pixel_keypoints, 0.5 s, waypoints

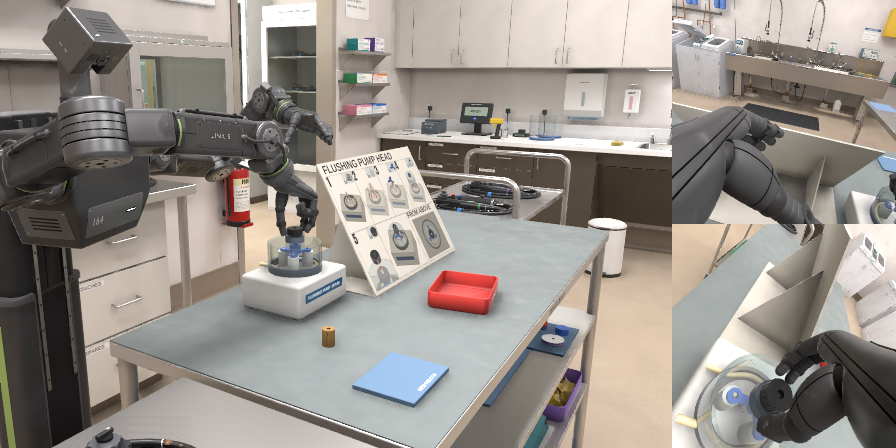R -81 8 1198, -2 98 21, 72 -14 69, 41, tips 12 12 105, 20 66 105, 5 66 106, -8 34 54, -18 33 48. L -68 -205 1461, 6 78 -62, -99 12 6, 81, tips 13 10 103, 18 -89 104, 3 -89 105, -11 -90 102, -24 -88 86. Base. Camera 1345, 1 -97 -24

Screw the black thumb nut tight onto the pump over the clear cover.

R458415498460508506458502495t500510499i500493500m500492499r500500501l501499503 L469322500450375500491367500 B500500500
